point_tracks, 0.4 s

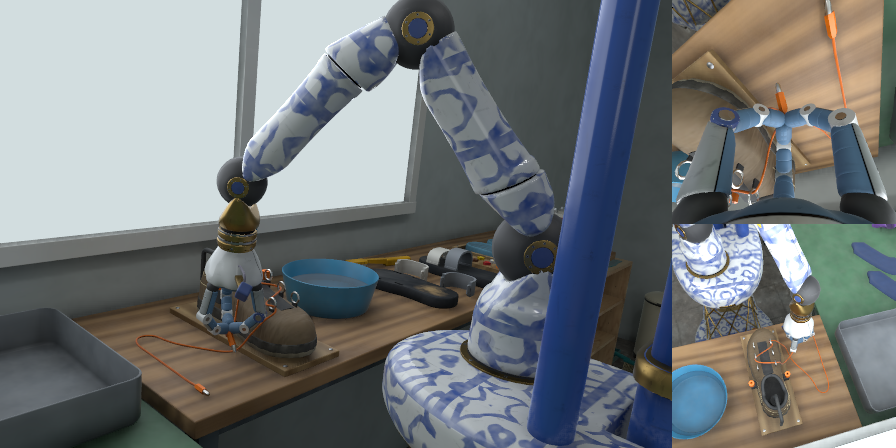R -174 173 922, -14 94 32, -97 -20 15, 0, tips 0 -8 133, 7 5 133, -6 3 132. Base. Camera 431, 9 -97 -20
0: (233.7, 262.0, 0.884)
1: (233.2, 331.2, 0.921)
2: (221.6, 328.4, 0.924)
3: (0.000, -0.008, 0.133)
4: (0.007, 0.005, 0.133)
5: (-0.006, 0.003, 0.132)
base: (0.000, 0.000, 0.000)

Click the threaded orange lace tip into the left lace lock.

0: (213.2, 216.1, 0.909)
1: (211.0, 282.0, 0.955)
2: (199.5, 279.2, 0.957)
3: (0.000, -0.002, 0.129)
4: (-0.002, -0.001, 0.127)
5: (0.000, 0.000, 0.127)
